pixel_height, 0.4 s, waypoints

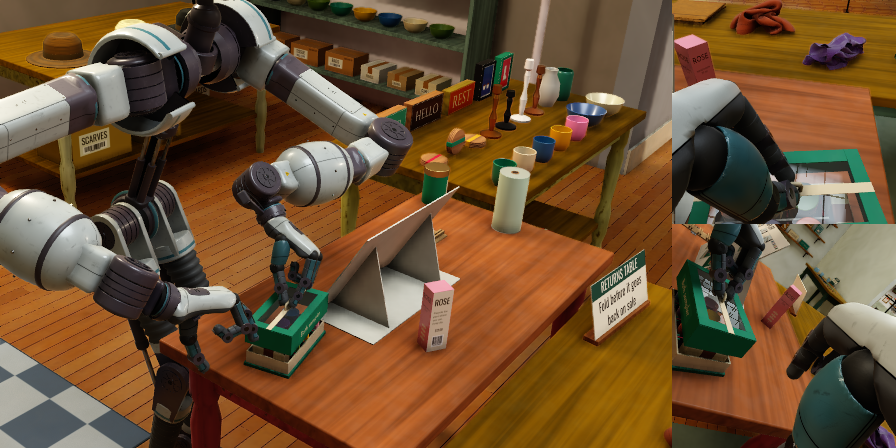R -142 885 1264, 32 94 8, 79 -31 53, 55, tips 21 6 153, 21 110 154, 9 54 93. L -41 914 1494, -12 85 -51, -98 -3 19, 0, tips 22 -48 153, 25 -68 155, 9 -56 79. Base. Camera 1039, 3 44 90, 100 -6 0

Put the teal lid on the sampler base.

R226347154500501501501t500500500i500500500m500500500 L287303108500502499500t502487496i502512496m500500500 B499500500
